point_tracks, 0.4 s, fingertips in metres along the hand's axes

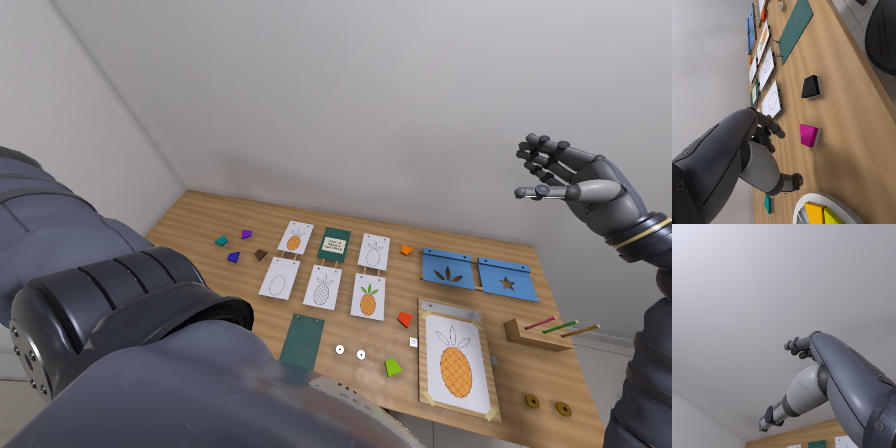R 297 -90 345, -88 -35 33, 47 -78 42, 96, tips 15 -12 123, 21 106 124, 4 106 125, -13 107 122, -28 104 102. L -383 239 651, -8 11 99, -99 12 -9, 39, tips 15 -10 125, 15 -83 126, 6 -44 74, -10 -40 66, -21 -39 59. Base. Camera 720, 0 -62 -79
0: (629.8, 187.8, 0.306)
1: (523.7, 191.7, 0.321)
2: (531.6, 141.1, 0.370)
3 thumb: (0.015, -0.012, 0.123)
4 index: (0.021, 0.106, 0.124)
5 middle: (0.004, 0.106, 0.125)
6 ring: (-0.013, 0.107, 0.122)
7 little: (-0.028, 0.104, 0.102)
10: (177.8, 318.0, 0.532)
11: (192.7, 306.8, 0.648)
12: (213.8, 303.8, 0.653)
13 thumb: (0.015, -0.010, 0.125)
14 index: (0.015, -0.083, 0.126)
15 middle: (0.006, -0.044, 0.074)
16 ring: (-0.010, -0.040, 0.066)
17 little: (-0.021, -0.039, 0.059)
base: (0.000, 0.000, 0.000)

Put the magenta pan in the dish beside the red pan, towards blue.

0: (629.7, 187.7, 0.306)
1: (523.7, 191.7, 0.321)
2: (531.6, 141.1, 0.370)
10: (172.1, 317.0, 0.539)
11: (203.0, 303.4, 0.662)
12: (217.8, 312.8, 0.645)
13 thumb: (0.015, -0.009, 0.124)
16 ring: (-0.010, -0.041, 0.066)
17 little: (-0.021, -0.039, 0.058)
